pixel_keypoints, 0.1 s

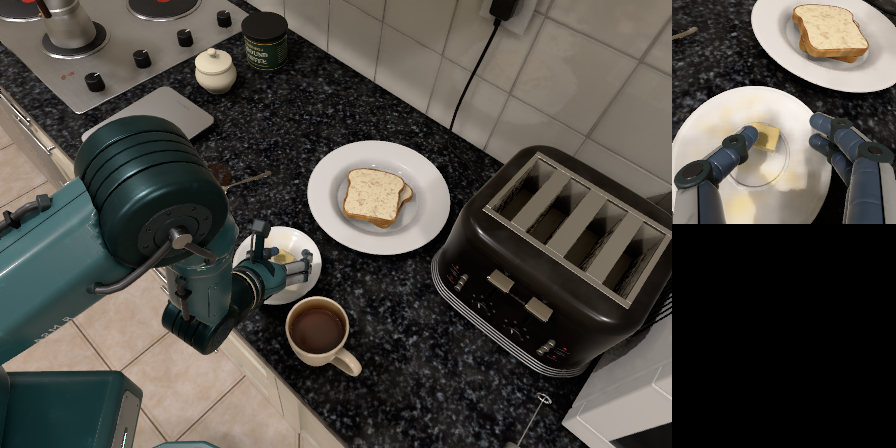R -77 52 736, 36 -25 90, 93 20 -31, 40, tips 0 -28 122, 10 27 123, -10 27 123. Camera 697, 5 -56 -83

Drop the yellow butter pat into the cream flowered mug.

R412583526435537522466549523t500500500i500500500m500500500
